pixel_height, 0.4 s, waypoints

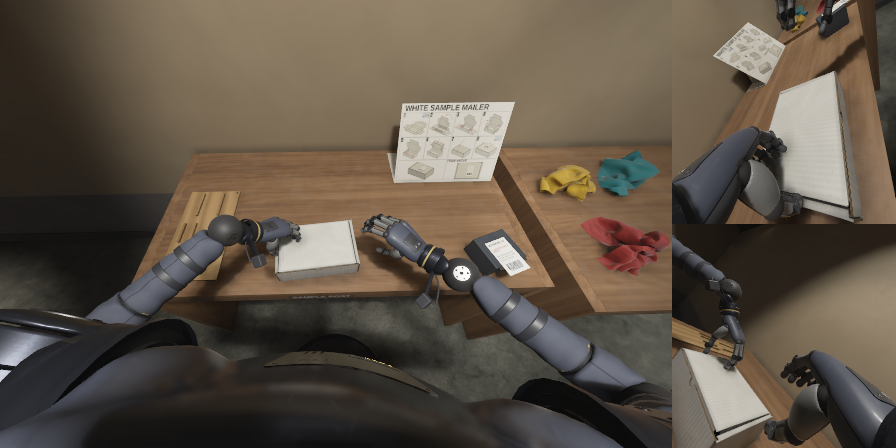R 101 540 296, -53 73 44, -54 -69 48, 62, tips 15 8 124, 21 85 125, 4 85 125, -13 86 121, -28 88 109. L -159 630 323, 2 100 1, -76 2 -65, 62, tips 15 -11 124, 21 -89 125, 5 -86 125, -13 -82 122, -28 -84 109. Base. Head 8 57. Camera 721, 0 84 54, 100 0 0

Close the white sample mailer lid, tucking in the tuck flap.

R380235185499505497500t500500500i500500500m500500500r500501500l500500500 L285246082494500507494t500498500i500505500m499501501r500496500l500496500 B500500500
